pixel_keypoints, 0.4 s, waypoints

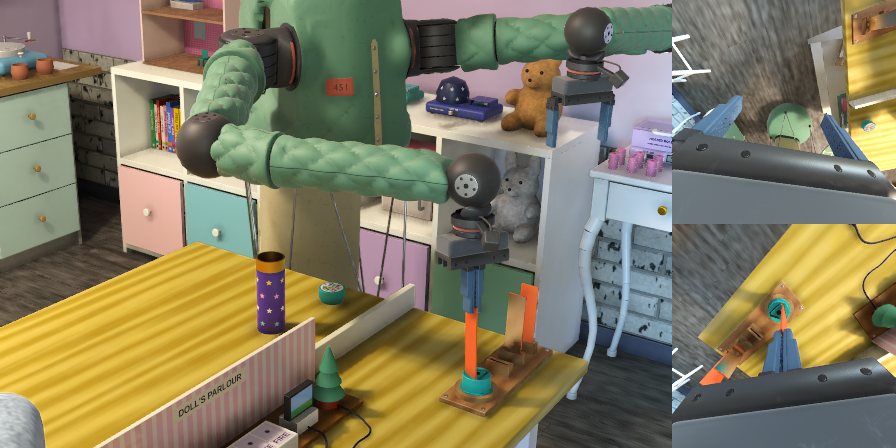R 222 131 1627, 3 96 27, -91 14 -40, 1. L 471 -169 1946, -1 93 36, -92 13 -37, 110. Base. Camera 873, 1 -93 -36

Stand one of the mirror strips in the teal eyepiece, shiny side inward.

R639519493640622496631624497 L745280500711375500765365500 B500500500
